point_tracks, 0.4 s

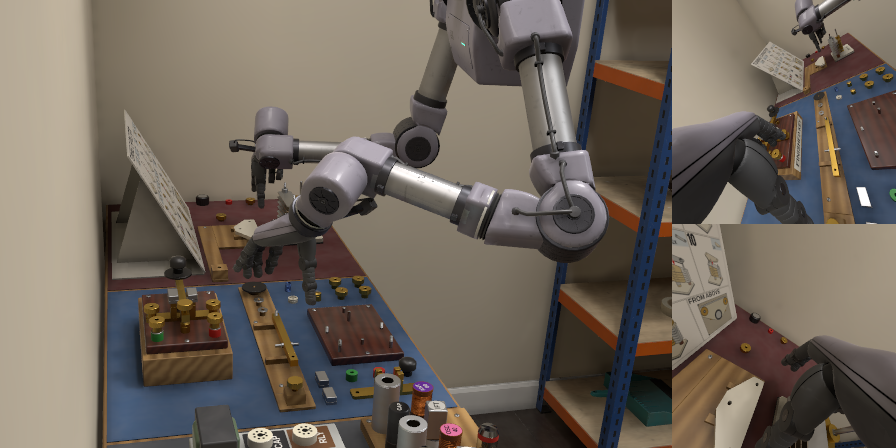R -180 -70 1968, -6 92 38, -13 -38 91, 96, tips 14 -10 123, 26 102 126, 5 104 126, -11 40 66, -27 37 60. L -77 91 1294, -8 92 38, 66 33 -67, 96, tips 15 12 123, 26 -105 124, 5 -106 125, -16 -106 122, -40 -102 103. Base. Camera 721, 5 -94 -34
0: (260.1, 145.0, 1.923)
1: (260.1, 202.4, 1.915)
2: (257.6, 185.3, 2.021)
3: (0.014, -0.010, 0.123)
4: (0.026, 0.102, 0.126)
5: (0.005, 0.104, 0.126)
6: (-0.011, 0.040, 0.066)
7: (-0.027, 0.037, 0.060)
10: (290.3, 210.1, 1.248)
11: (309.3, 296.3, 1.255)
12: (263.0, 267.8, 1.332)
13: (0.015, 0.012, 0.123)
14: (0.026, -0.105, 0.124)
15: (0.005, -0.106, 0.125)
16: (-0.016, -0.106, 0.122)
17: (-0.040, -0.102, 0.103)
base: (0.000, 0.000, 0.000)

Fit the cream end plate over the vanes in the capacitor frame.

0: (252.7, 159.5, 1.924)
1: (255.7, 216.7, 1.914)
2: (248.4, 200.2, 2.019)
3: (0.015, -0.010, 0.124)
4: (0.026, 0.104, 0.125)
5: (0.005, 0.104, 0.125)
10: (290.4, 209.9, 1.248)
11: (309.4, 296.1, 1.255)
12: (263.0, 267.6, 1.332)
